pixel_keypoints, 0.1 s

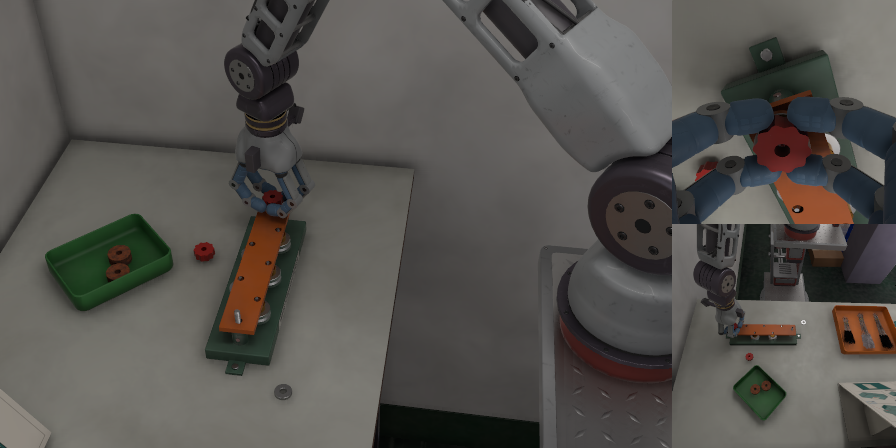R -95 -27 1387, 2 75 66, 89 29 -35, 7, tips 18 -13 130, 18 10 130, -18 8 130, -18 -9 130. Base. Camera 972, -2 -74 -67

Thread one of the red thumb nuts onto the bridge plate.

R432375499427465500448476498t500495501i500508500m500510501r500491500 B500500500
